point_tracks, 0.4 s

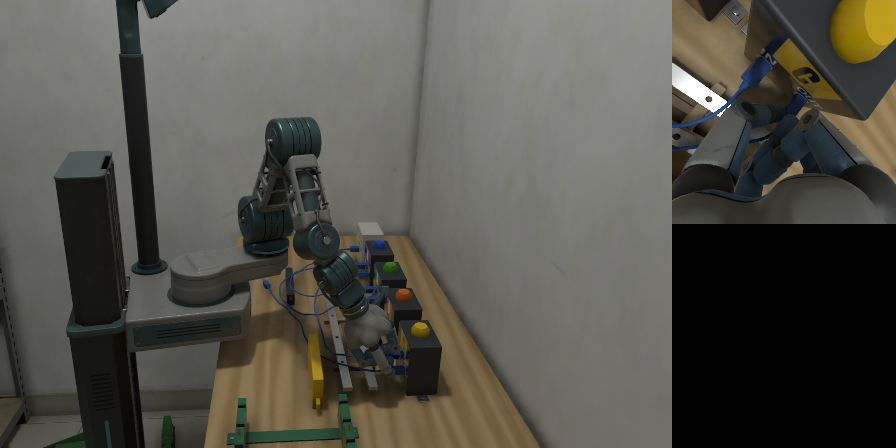R 114 313 1227, 44 83 36, 10 35 -93, 5, tips 0 -11 158, -23 0 98, 0 12 158, 10 0 138. Base. Camera 770, 4 -94 -34
0: (363.9, 324.2, 1.184)
1: (385.8, 362.6, 1.238)
2: (388.0, 369.2, 1.215)
3: (0.000, -0.011, 0.158)
4: (-0.023, 0.000, 0.098)
5: (0.000, 0.012, 0.158)
6: (0.010, 0.000, 0.138)
base: (0.000, 0.000, 0.000)

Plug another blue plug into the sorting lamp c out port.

0: (355.1, 313.0, 1.179)
1: (377.8, 351.9, 1.233)
2: (379.8, 357.4, 1.213)
4: (-0.023, 0.000, 0.099)
5: (0.000, 0.010, 0.157)
6: (0.011, 0.000, 0.137)
base: (0.000, 0.000, 0.001)
